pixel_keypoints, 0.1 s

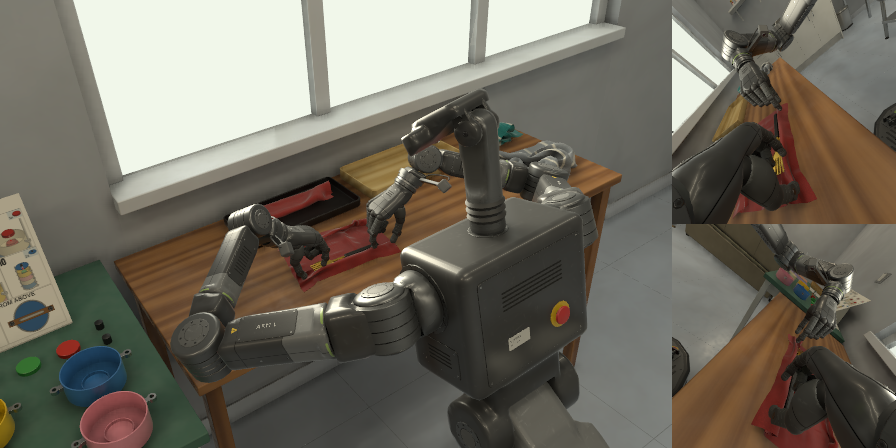R 117 41 1546, -7 87 48, -85 20 -49, 25, tips 15 19 124, 15 75 125, 6 44 74, -10 40 66, -21 39 60. L -52 102 1476, 19 76 62, -79 49 -37, 25, tips 15 -19 124, 15 -75 125, 6 -44 74, -10 -40 66, -22 -39 60. Base. Camera 937, -6 -83 -55

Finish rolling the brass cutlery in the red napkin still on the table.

R552467505553530503541536505t500500500i499500500m500500500r500500500l501500500 L467514505471577505485565503t500500500i500501500m500500500r500500500l500500500 B500500500
